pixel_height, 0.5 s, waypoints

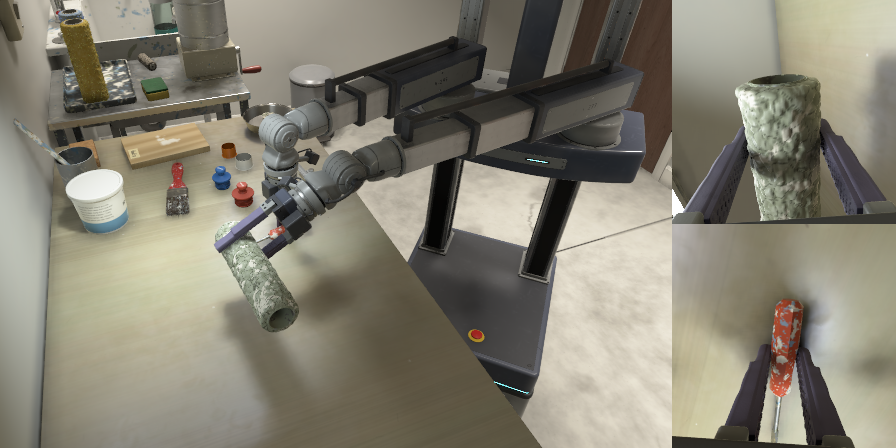R -107 735 897, 0 100 0, 60 0 -80, 24. L -168 597 652, -78 42 -46, 39 91 16, 61. Camera 750, 0 63 78, 100 -1 0

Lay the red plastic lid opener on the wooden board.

R284223027500500500476 L232251164500500500490
